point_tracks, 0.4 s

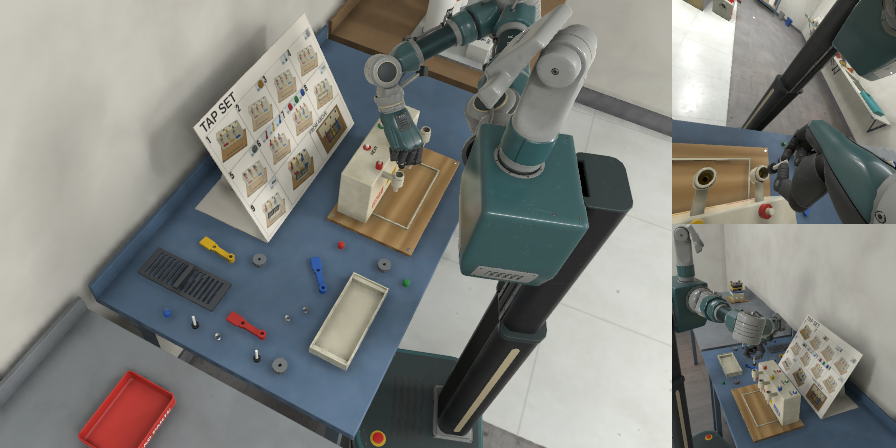R 159 -150 1391, -6 59 80, 55 70 -47, 0, tips 18 37 106, 19 54 108, 6 44 67, -10 41 60, -21 41 53. Base. Camera 2042, 7 -59 -80
0: (410.7, 122.3, 1.294)
1: (399.7, 156.6, 1.396)
2: (404.8, 162.0, 1.386)
3: (0.018, 0.037, 0.106)
4: (0.019, 0.054, 0.108)
5: (0.006, 0.044, 0.067)
6: (-0.010, 0.041, 0.060)
7: (-0.021, 0.041, 0.053)
base: (0.000, 0.000, 0.000)

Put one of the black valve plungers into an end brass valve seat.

0: (409.7, 125.7, 1.303)
1: (399.0, 159.5, 1.404)
2: (404.1, 165.0, 1.395)
3: (0.018, 0.040, 0.105)
4: (0.020, 0.051, 0.107)
7: (-0.021, 0.041, 0.054)
